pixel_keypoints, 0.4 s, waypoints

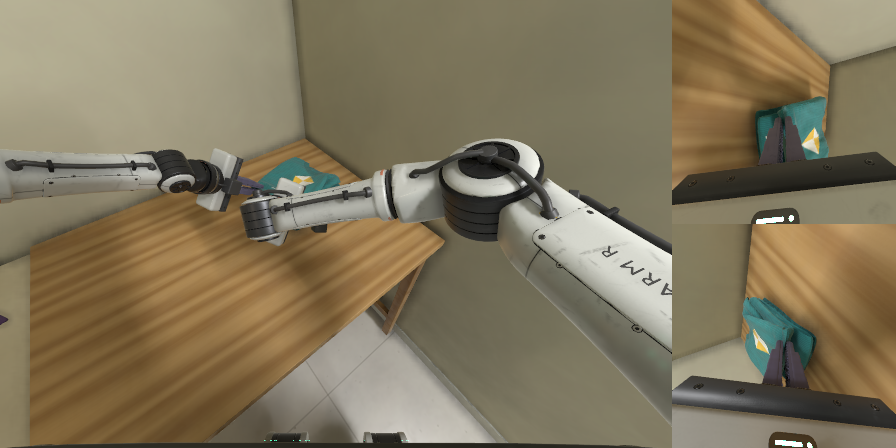R -103 -43 647, 4 -13 99, -38 92 13, 6. L -220 -99 695, 28 -2 96, 38 -92 -13, 6. Base. Head 0 49. Camera 541, 0 -66 -75

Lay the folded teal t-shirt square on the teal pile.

R447486505459475505457485503 L390443506421447507419456505 B500500500
